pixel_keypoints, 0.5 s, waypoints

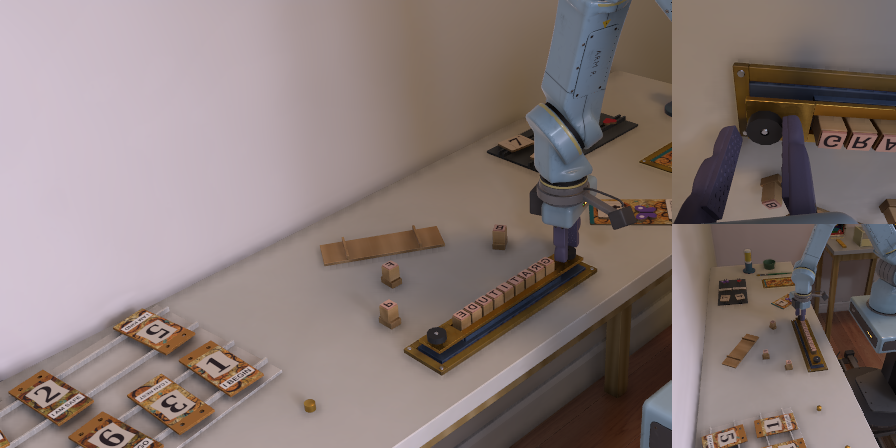R 318 38 1359, 11 86 50, -54 47 -69, 33. Camera 788, -11 -86 -50

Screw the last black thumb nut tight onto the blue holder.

R737425499722527500750549498
